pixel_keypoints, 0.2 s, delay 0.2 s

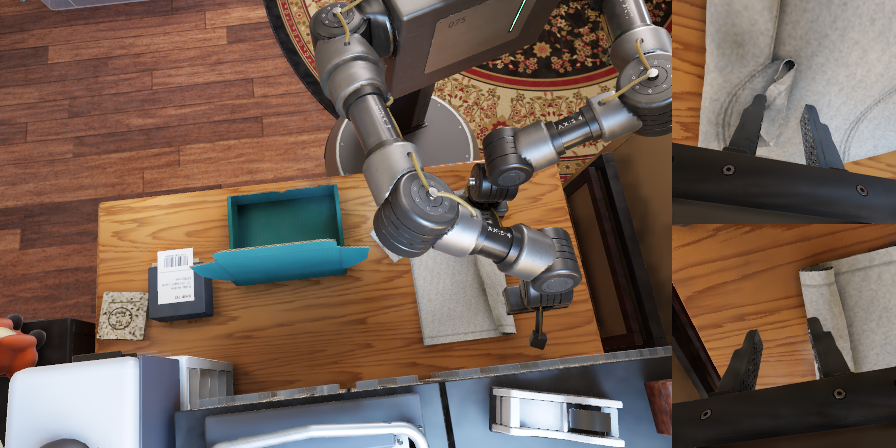R 394 169 1065, 21 33 92, -97 16 16, 44. L 286 4 1159, -3 39 92, -99 9 -7, 34. Base. Camera 1160, -3 -29 -96

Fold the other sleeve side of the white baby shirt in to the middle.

R699603499706618500673624499 L647455461619493465644490465 B500500500
